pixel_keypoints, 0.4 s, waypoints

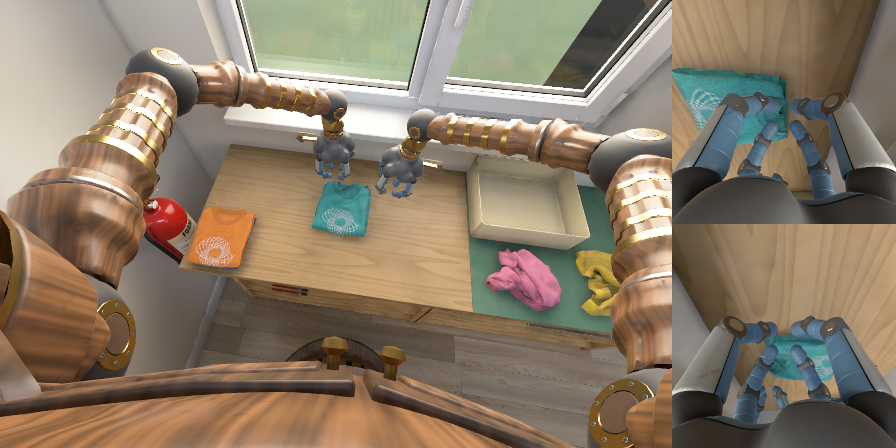R 185 -128 1021, -14 44 89, -81 47 -36, 34, tips 0 -27 179, 27 0 179, 0 27 179, -27 0 179. L -2 -189 1057, 3 46 89, -58 -72 39, 32, tips 0 26 179, 26 0 179, 0 -26 179, -26 0 179. Base. Camera 1779, 0 -47 -88

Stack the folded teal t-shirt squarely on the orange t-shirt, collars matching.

R565410500558438498548446502t500499500m500500500r500500500 L486385491484412494495429488t500500501i500500500m499499500r500500500 B500500500
